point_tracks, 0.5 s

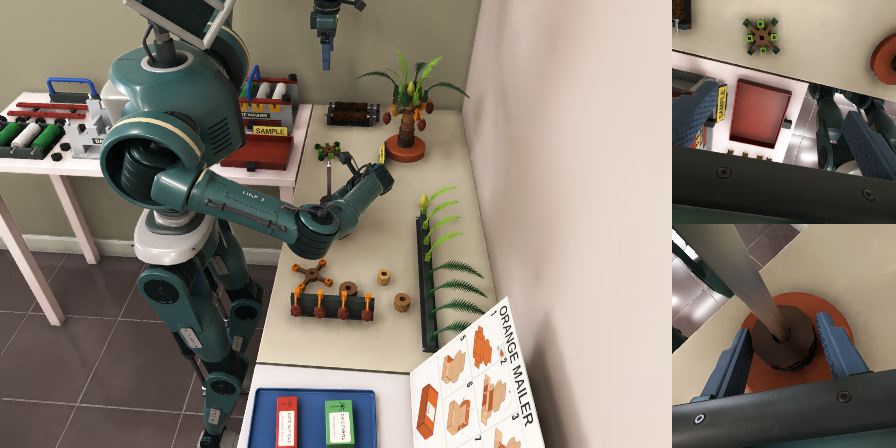R -17 -54 1400, -55 24 80, 63 -51 59, 56. L -21 -456 1441, 0 75 66, -7 66 -75, 110. Base. Camera 1823, 0 -75 -66
0: (354.9, 189.5, 1.304)
1: (319.3, 209.8, 1.378)
2: (337.4, 195.7, 1.422)
10: (326.7, 10.0, 1.361)
11: (325.2, 65.4, 1.392)
12: (328.9, 45.1, 1.489)
base: (0.000, 0.000, 0.000)

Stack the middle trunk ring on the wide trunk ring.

0: (359.5, 187.6, 1.290)
1: (322.7, 208.7, 1.363)
2: (341.8, 193.8, 1.409)
